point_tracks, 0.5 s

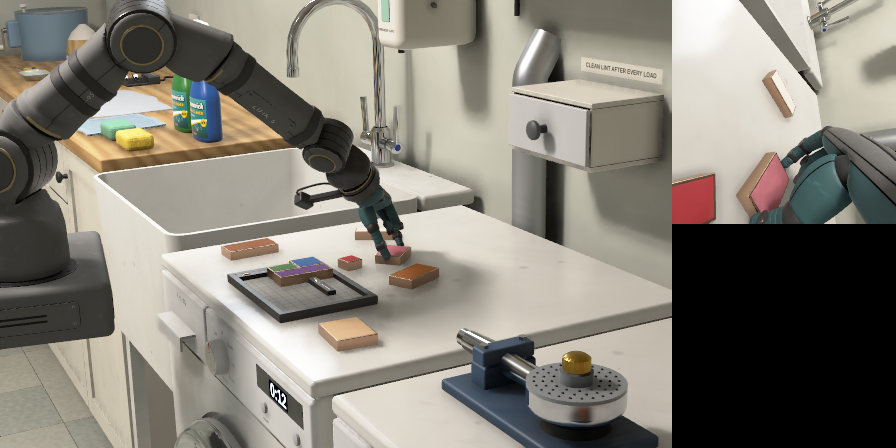R 87 35 1735, 38 92 12, 37 -27 89, 36, tips 12 6 105, 13 73 105, 5 36 62. Base. Camera 1373, -4 -96 -27
0: (362.4, 174.2, 1.721)
1: (385.5, 250.9, 1.711)
2: (397.0, 240.8, 1.760)
3: (0.012, 0.006, 0.105)
4: (0.013, 0.073, 0.105)
5: (0.005, 0.036, 0.062)
base: (0.000, 0.000, 0.000)

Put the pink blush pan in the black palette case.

0: (362.2, 173.8, 1.721)
1: (387.1, 248.9, 1.718)
2: (395.0, 241.9, 1.752)
3: (0.013, 0.019, 0.104)
4: (0.013, 0.060, 0.105)
5: (0.005, 0.037, 0.058)
